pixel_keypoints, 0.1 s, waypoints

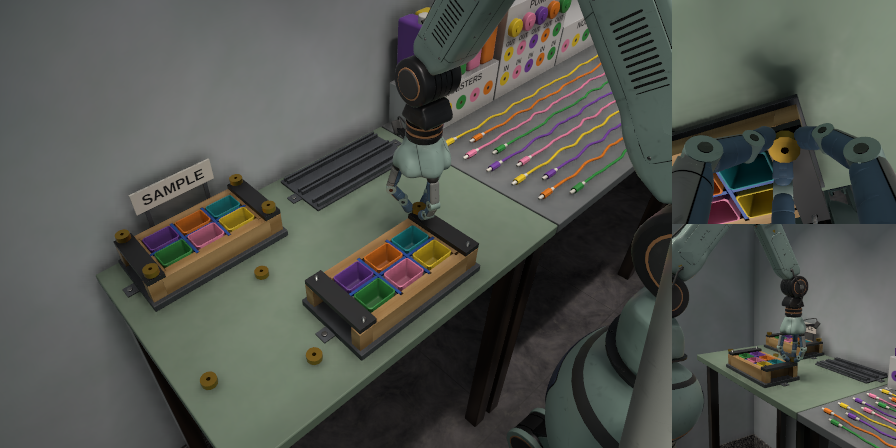R 148 -32 973, 5 74 67, 99 6 -14, 18, tips 0 -16 146, 15 10 146, -15 8 146. Base. Camera 1496, -5 -74 -67

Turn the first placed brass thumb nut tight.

R585388499573467504590476494t500523487i473483480m528483479 B500500500
